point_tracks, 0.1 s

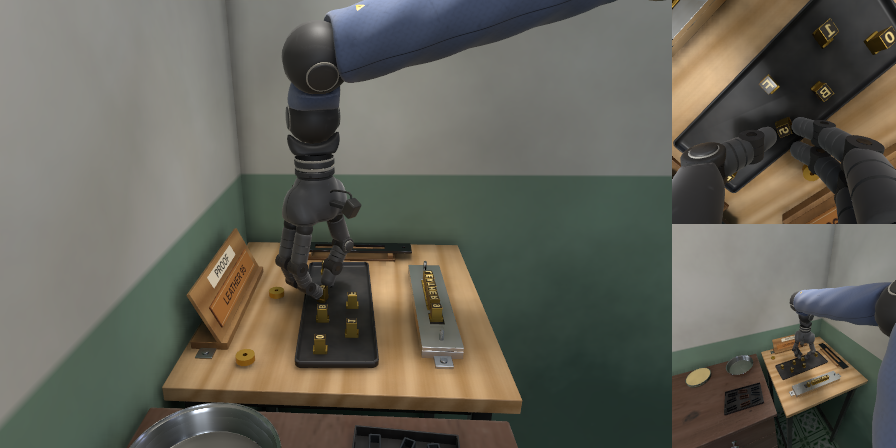R -28 91 778, 2 93 36, -73 26 -63, 16, tips 0 -20 177, 15 18 178, -15 19 178. Base. Camera 406, -1 -93 -36
0: (315.2, 209.6, 0.734)
1: (325.8, 275.0, 0.789)
2: (309.3, 282.3, 0.767)
3: (0.000, -0.020, 0.177)
4: (0.015, 0.018, 0.178)
5: (-0.015, 0.019, 0.178)
base: (0.000, 0.000, 0.000)

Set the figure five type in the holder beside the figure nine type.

0: (315.4, 212.8, 0.737)
1: (323.9, 278.6, 0.789)
2: (311.4, 284.2, 0.772)
3: (0.000, -0.015, 0.177)
4: (0.015, 0.014, 0.178)
5: (-0.015, 0.014, 0.178)
